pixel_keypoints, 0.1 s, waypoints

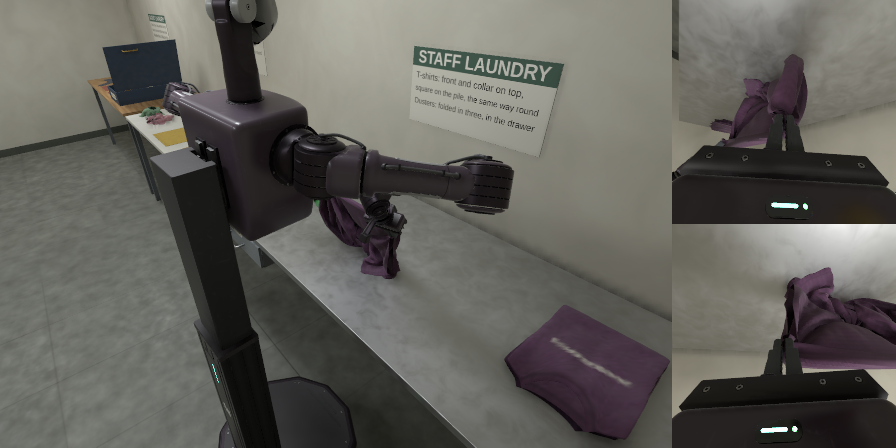R 174 28 1168, 36 43 83, -82 -29 50, 4. L -64 -132 1420, 65 72 25, 27 -52 81, 4. Base. Camera 1693, -4 -84 -54

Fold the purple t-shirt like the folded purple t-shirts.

R546486499561515497551511501 L459409502482444499481446505
